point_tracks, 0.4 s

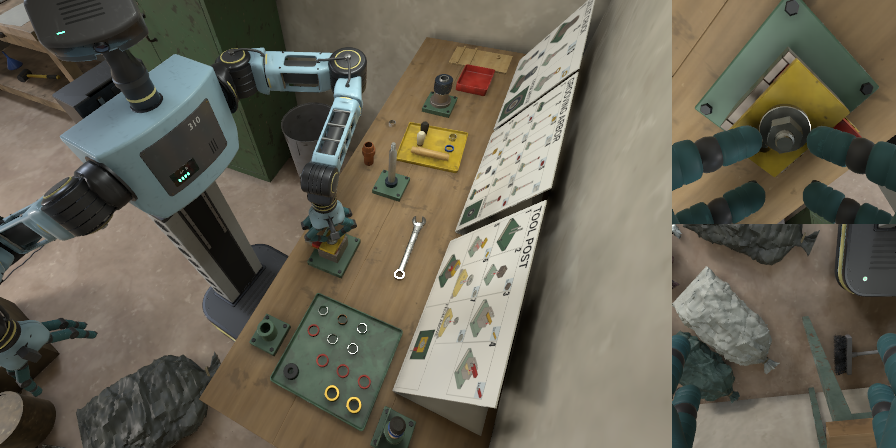R -572 274 752, 9 56 83, 54 -72 43, 112, tips 19 -66 131, 19 66 131, -19 66 131, -19 -66 131. L -15 27 962, 9 55 83, -96 28 -8, 22, tips 19 19 109, 19 -19 109, -19 -18 109, -19 19 109. Base. Camera 1741, -9 -56 -83
0: (10.0, 338.7, 0.653)
1: (29.2, 384.9, 0.724)
2: (84.6, 328.6, 0.780)
3: (0.019, -0.066, 0.131)
4: (0.019, 0.066, 0.131)
5: (-0.019, 0.066, 0.131)
6: (-0.019, -0.066, 0.131)
10: (324.3, 206.6, 0.863)
11: (321.8, 235.6, 0.960)
12: (337.1, 231.1, 0.964)
13: (0.019, 0.019, 0.109)
14: (0.019, -0.019, 0.109)
15: (-0.019, -0.018, 0.109)
16: (-0.019, 0.019, 0.109)
base: (0.000, 0.000, 0.000)

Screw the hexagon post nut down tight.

0: (10.1, 338.7, 0.653)
1: (29.2, 385.0, 0.724)
2: (84.6, 328.7, 0.780)
10: (318.9, 211.5, 0.855)
11: (322.4, 244.8, 0.944)
12: (326.1, 231.3, 0.966)
13: (0.019, 0.020, 0.109)
15: (-0.019, -0.018, 0.108)
16: (-0.019, 0.018, 0.109)
